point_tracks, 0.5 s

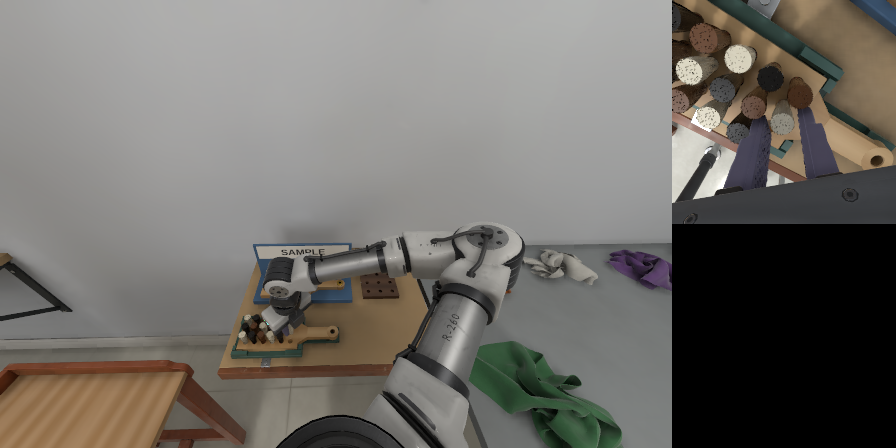R -121 275 601, -5 75 66, 70 -45 56, 24. Base. Camera 648, 0 -80 -60
0: (285.9, 302.3, 0.522)
1: (283.2, 331.3, 0.589)
2: (296.5, 319.8, 0.614)
base: (0.000, 0.000, 0.000)

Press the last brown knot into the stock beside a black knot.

0: (284.3, 289.9, 0.499)
1: (281.8, 321.7, 0.565)
2: (295.7, 310.1, 0.590)
